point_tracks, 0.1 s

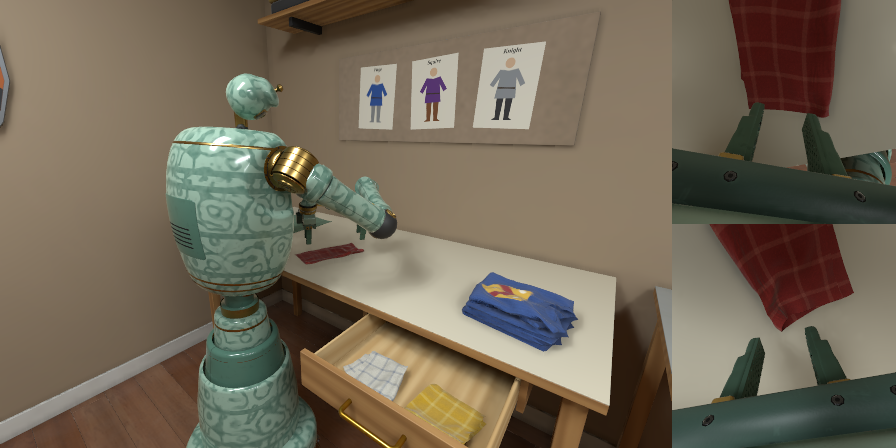R 103 39 1342, -7 85 52, -20 -52 83, 43. L -113 57 1287, -4 87 50, 21 49 -84, 40. Base. Camera 1320, -1 -96 -29
0: (363.1, 207.2, 1.280)
1: (361.7, 236.5, 1.316)
2: (357.7, 228.4, 1.368)
10: (306.9, 210.6, 1.227)
11: (308.0, 241.1, 1.261)
12: (306.0, 233.2, 1.312)
base: (0.000, 0.000, 0.000)

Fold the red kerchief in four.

0: (361.4, 207.6, 1.276)
1: (359.0, 237.0, 1.312)
2: (356.7, 228.7, 1.365)
10: (307.6, 209.5, 1.242)
11: (308.8, 240.1, 1.272)
12: (308.7, 232.1, 1.328)
